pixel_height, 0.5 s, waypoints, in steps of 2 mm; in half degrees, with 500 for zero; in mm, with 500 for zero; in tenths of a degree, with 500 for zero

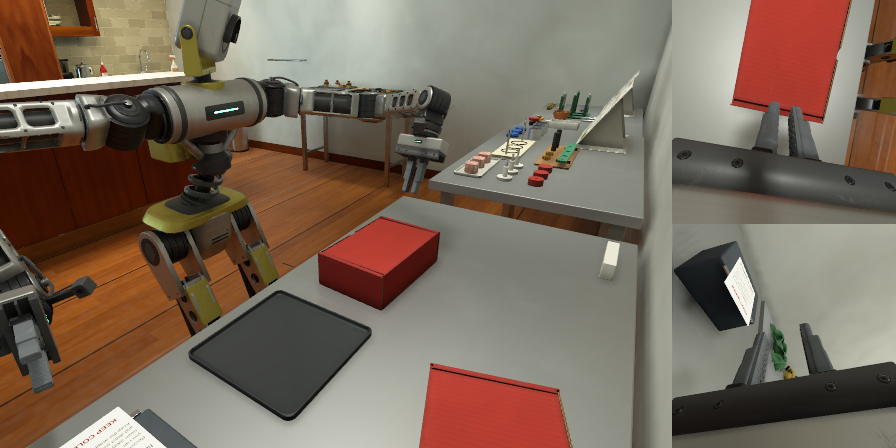R -375 364 379, 65 -1 -76, 0 -100 1, 37. L 175 324 911, -26 91 -33, -79 0 62, 12. Base. Camera 1301, -1 42 91, 100 1 0

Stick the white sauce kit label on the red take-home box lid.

R078398443501499500500 L410187488 B500500500
